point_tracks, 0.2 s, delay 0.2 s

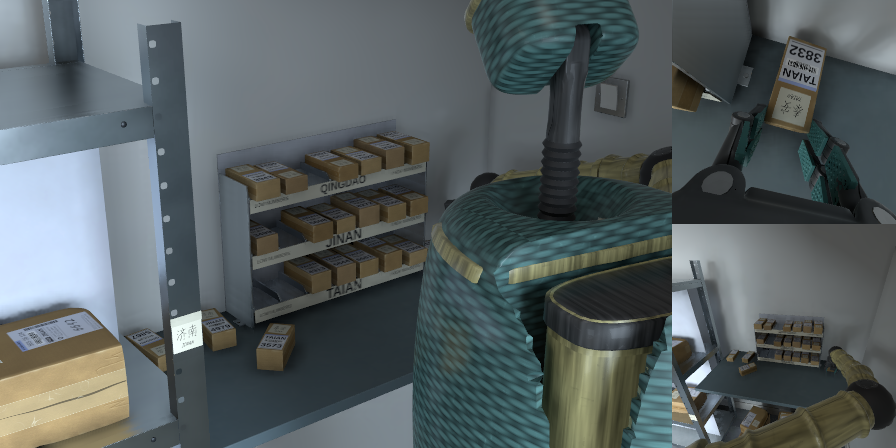R 294 85 2254, -24 69 68, 84 -20 50, 53. Base. Camera 910, -1 -94 -35
0: (471.4, 223.9, 2.173)
1: (443.0, 260.9, 2.236)
2: (466.1, 254.5, 2.272)
base: (0.000, 0.000, 0.000)

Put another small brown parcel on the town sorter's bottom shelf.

0: (480.0, 200.9, 2.127)
1: (452.3, 239.0, 2.192)
2: (472.7, 233.7, 2.224)
